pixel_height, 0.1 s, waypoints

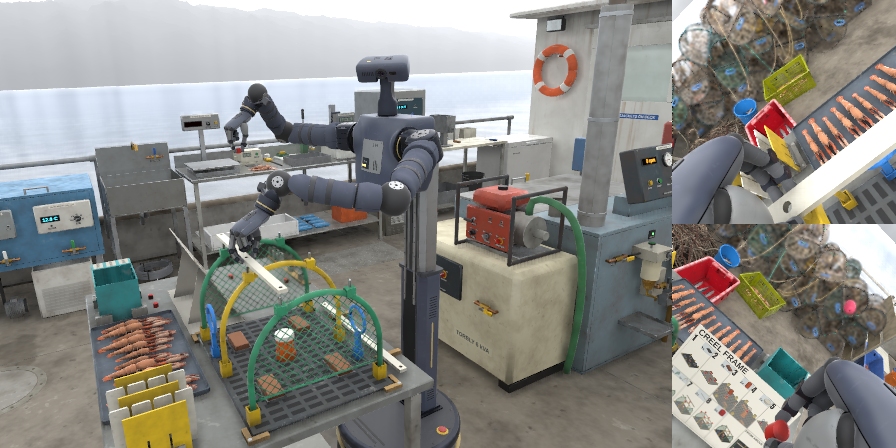R -372 255 1829, 0 100 0, -81 0 -58, 5, tips 15 33 125, 15 61 125, 7 45 64, -10 42 57, -22 41 52. L -262 474 1269, 0 100 -1, 89 1 45, 19, tips 16 -31 124, 23 -65 125, 5 -64 125, -10 -43 56, -22 -42 51. Base. Camera 829, -1 29 96, 100 3 0

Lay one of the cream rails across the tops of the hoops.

R238148574500501500495t501507498i501492498m500500500r500499501l501499501 L246261338499503500486t500479493i499510497m500511495r500501500l501501501 B500500500
